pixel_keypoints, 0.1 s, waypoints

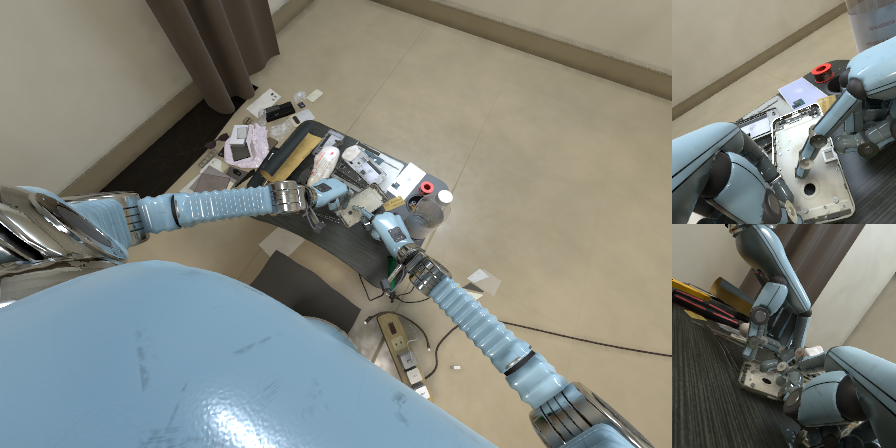R 102 13 695, -19 21 96, -36 -92 13, 0, tips 34 119 86, 32 166 128, 6 63 69, -9 58 62, -21 58 56. L 15 -47 696, 6 56 83, -66 64 -39, 0, tips 17 -75 126, 16 -106 128, 7 -69 81, -9 -63 72, -20 -60 62. Camera 925, 0 -36 -93

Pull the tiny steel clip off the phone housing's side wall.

R547495526535515519532506521t500500501i493475511m500500500r500500501l501500500 L501436502500481500506472505t499501500i501509498m500500500r500500499l500500500
